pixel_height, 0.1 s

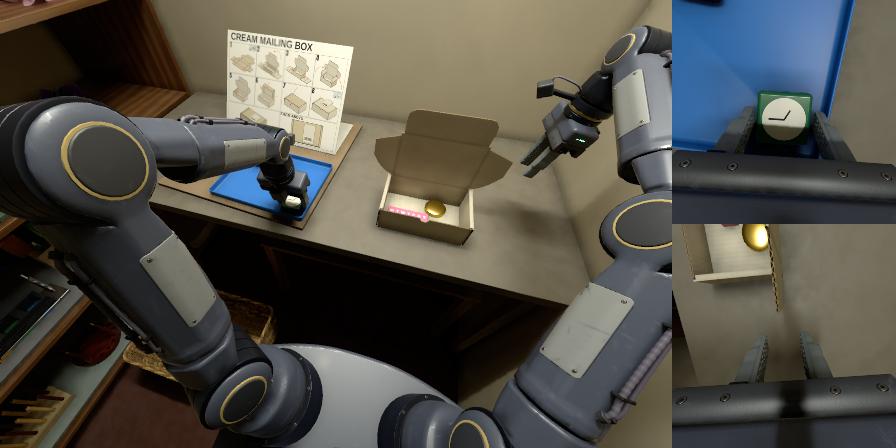R 432 377 458, -18 98 5, 29 1 96, 34. L -116 512 476, 7 97 23, 96 0 -29, 63. Base. Head 16 52. Camera 546, 0 79 61, 100 0 0

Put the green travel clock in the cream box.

L292200034500500500496 B500500500
